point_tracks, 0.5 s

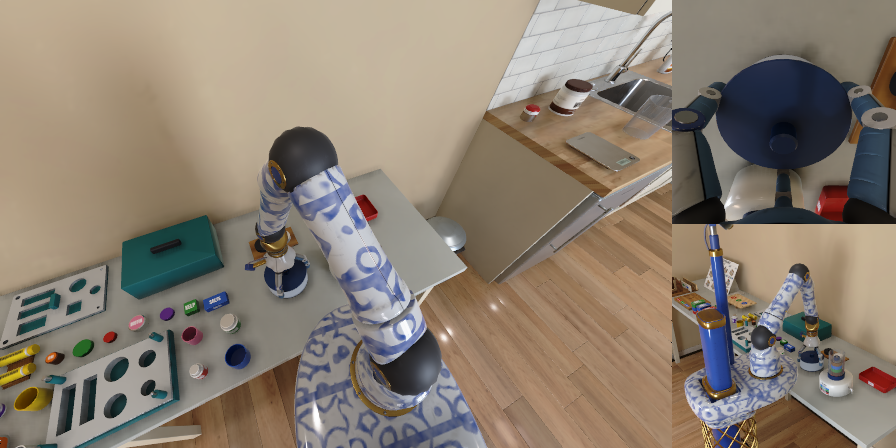R -166 163 848, 0 61 79, 8 -79 61, 130, tips 0 -73 147, 63 35 147, -64 36 147. Base. Head -17 53. Camera 829, 0 -61 -80
0: (278.5, 253.8, 0.752)
1: (280.2, 294.1, 0.802)
2: (289.1, 252.9, 0.893)
3: (0.000, -0.073, 0.147)
4: (0.063, 0.035, 0.147)
5: (-0.064, 0.036, 0.147)
base: (0.000, 0.000, 0.000)
head: (-0.292, 0.920)

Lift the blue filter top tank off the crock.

0: (278.9, 253.8, 0.752)
1: (280.3, 294.7, 0.801)
2: (289.4, 252.4, 0.894)
3: (0.000, -0.075, 0.147)
4: (0.065, 0.036, 0.147)
5: (-0.066, 0.037, 0.147)
